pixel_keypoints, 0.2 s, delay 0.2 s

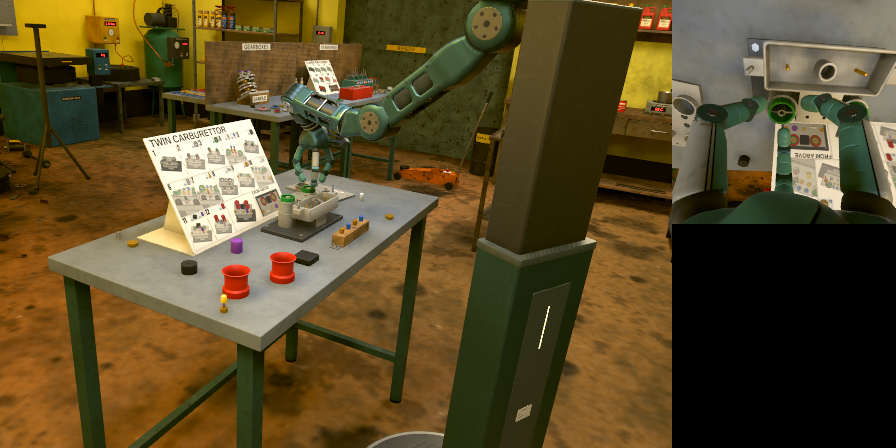R -67 -131 1545, -7 94 35, -81 15 -57, 46, tips 0 -32 153, 27 16 153, -27 16 153. Base. Camera 545, 7 -94 -35

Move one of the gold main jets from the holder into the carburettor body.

R495378477499436485484443471t500500500i499500500m501500500 B500500500
